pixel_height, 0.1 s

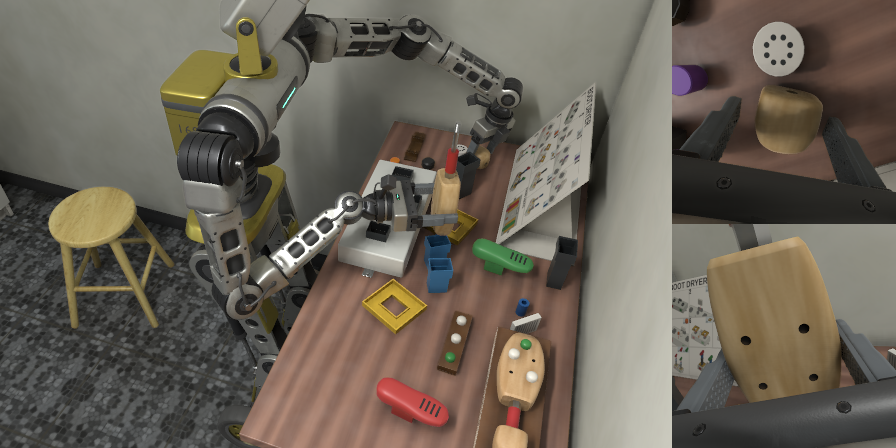R 230 832 907, 100 0 6, 6 -1 -100, 83. L 394 996 1291, -18 98 9, 81 9 57, 75. Base. Camera 1037, 0 70 71, 100 1 0

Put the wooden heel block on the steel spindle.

R446202206500500500490 L477157023500501500500 B500500500
